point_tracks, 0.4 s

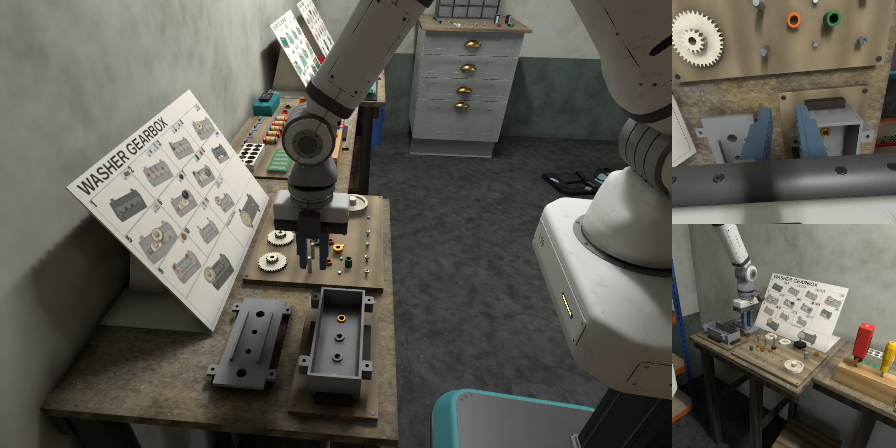R -38 61 688, -1 82 57, 100 6 -6, 22. Base. Camera 517, 1 -82 -57
0: (311.0, 197.6, 0.620)
1: (300.0, 258.6, 0.689)
2: (324.9, 260.2, 0.687)
base: (0.000, 0.000, 0.000)

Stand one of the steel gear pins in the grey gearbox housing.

0: (305.7, 188.0, 0.673)
1: (296.0, 245.4, 0.743)
2: (319.1, 246.9, 0.740)
